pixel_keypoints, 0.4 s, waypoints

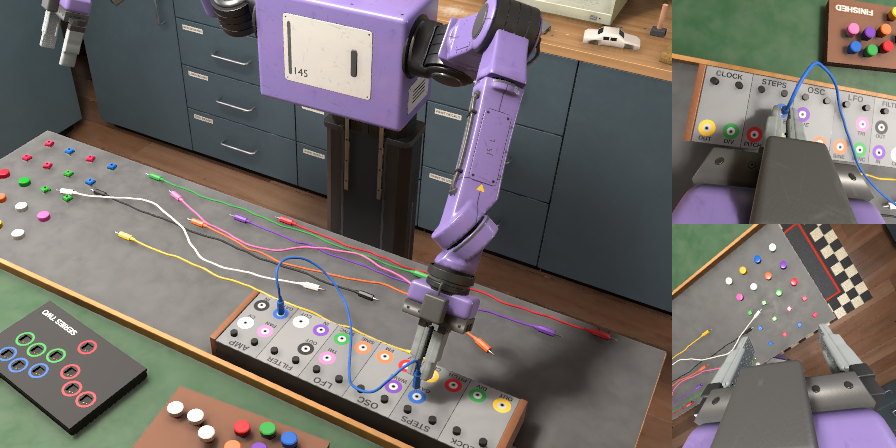R -556 -347 1592, -34 87 36, -60 -49 63, 94. L 124 210 1157, -28 95 11, -87 -30 39, 10. Base. Camera 972, 0 -79 -62

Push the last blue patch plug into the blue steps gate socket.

R236155501234256500213227500 L610602500580714498592721501 B500500500
